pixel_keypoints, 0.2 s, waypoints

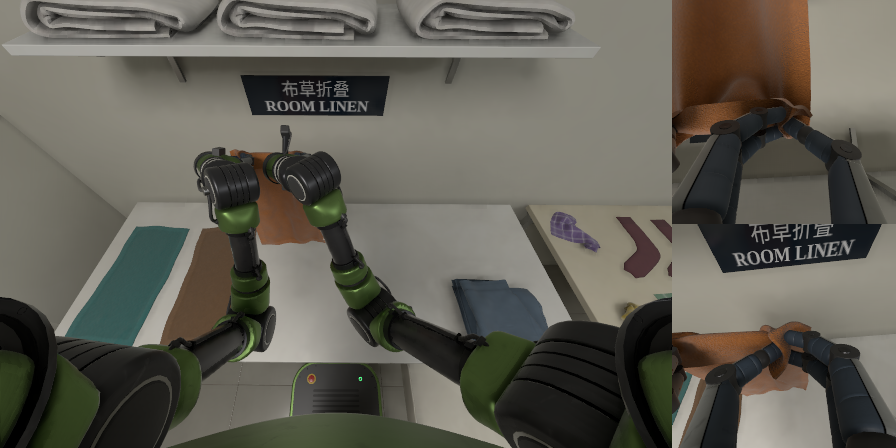R -111 -167 618, 0 -39 92, 100 0 0, 0, tips 0 -9 142, 12 9 144, -12 6 143. L -252 -167 617, 0 -39 92, -98 -16 -7, 0, tips 0 8 142, 12 -6 143, -12 -7 144. Base. Head 0 55. Camera 1802, 0 -57 -82

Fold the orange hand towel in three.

R450413505t500521487i500483491m500486493 L385414505402400504409403504t500479487i500515493m500518491 B500500500 E499500
